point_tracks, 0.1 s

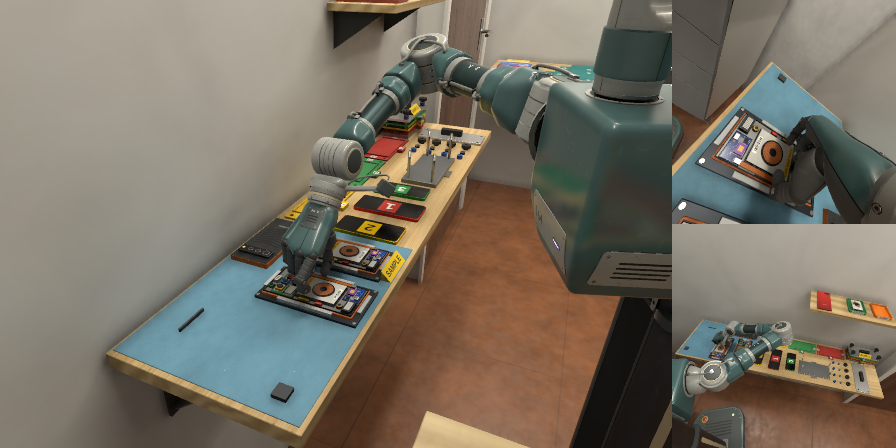R -35 104 851, -1 87 49, -47 43 -77, 26, tips 17 20 110, 15 78 111, 6 43 74, -10 40 66, -22 39 60. Base. Camera 1325, 0 -88 -48
0: (314.4, 222.6, 0.792)
1: (321.4, 275.4, 0.869)
2: (308.4, 288.9, 0.833)
3: (0.017, 0.020, 0.110)
4: (0.015, 0.078, 0.111)
5: (0.006, 0.043, 0.074)
6: (-0.010, 0.040, 0.066)
7: (-0.022, 0.039, 0.060)
base: (0.000, 0.000, 0.000)

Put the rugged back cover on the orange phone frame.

0: (299.5, 205.9, 0.808)
1: (304.2, 259.1, 0.884)
2: (292.7, 269.9, 0.854)
3: (0.017, 0.024, 0.107)
4: (0.017, 0.071, 0.109)
5: (0.006, 0.044, 0.074)
7: (-0.021, 0.039, 0.060)
base: (0.000, 0.000, -0.001)
